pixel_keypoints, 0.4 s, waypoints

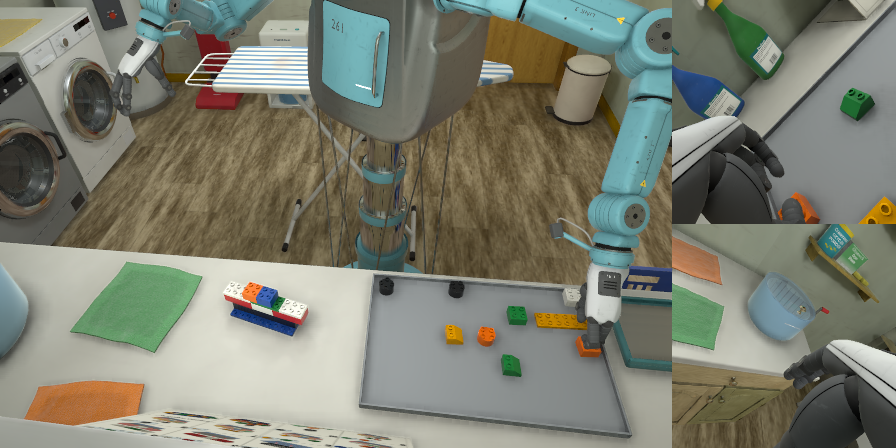R -434 -285 1090, 4 73 68, -73 49 -48, 96, tips 15 -12 123, 21 106 124, 4 106 125. L 443 194 845, 5 73 68, 20 -67 71, 15, tips 17 -26 106, 17 -68 108, 6 -43 74. Base. Camera 794, -5 -73 -68

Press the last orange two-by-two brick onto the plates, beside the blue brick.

R296240500 L782599496755652495758673499t501499500i500500500m500500500 B500500500
